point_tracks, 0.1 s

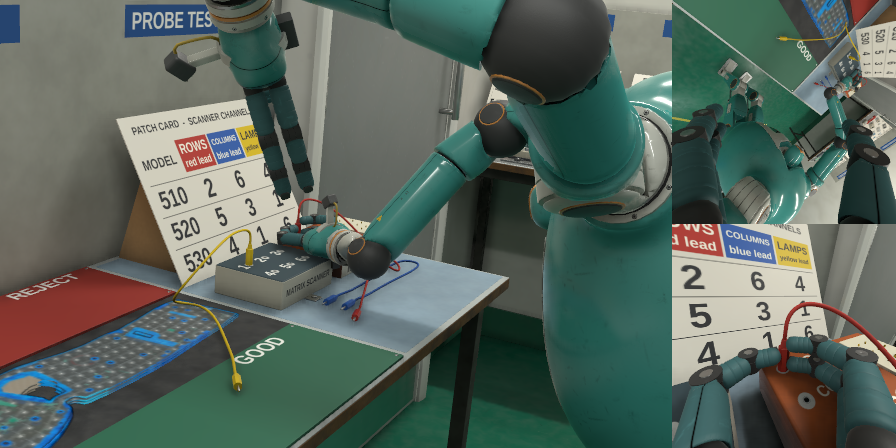R -72 5 1737, -53 -21 82, 84 -19 50, 5, tips 0 -12 129, 12 10 131, -12 10 131. L -58 -92 973, 18 67 72, -23 -68 69, 126, tips 0 75 145, 12 -74 147, -12 -74 147. Base. Camera 542, 8 -96 -27
0: (330.4, 240.8, 1.639)
1: (289.6, 227.3, 1.731)
2: (301.3, 224.7, 1.743)
3: (0.000, -0.012, 0.129)
4: (0.012, 0.010, 0.131)
5: (-0.012, 0.010, 0.131)
10: (249.9, 37.5, 0.886)
11: (265.5, 90.7, 1.023)
12: (292.2, 179.5, 0.922)
13: (0.000, 0.075, 0.145)
14: (0.012, -0.074, 0.147)
15: (-0.012, -0.074, 0.147)
base: (0.000, 0.000, 0.000)

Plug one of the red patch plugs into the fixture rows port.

0: (329.9, 242.1, 1.640)
1: (285.6, 228.9, 1.728)
2: (304.3, 224.7, 1.748)
3: (0.000, -0.019, 0.129)
4: (0.012, 0.019, 0.131)
5: (-0.012, 0.019, 0.131)
10: (249.1, 38.4, 0.887)
11: (264.9, 91.6, 1.024)
12: (291.6, 180.2, 0.923)
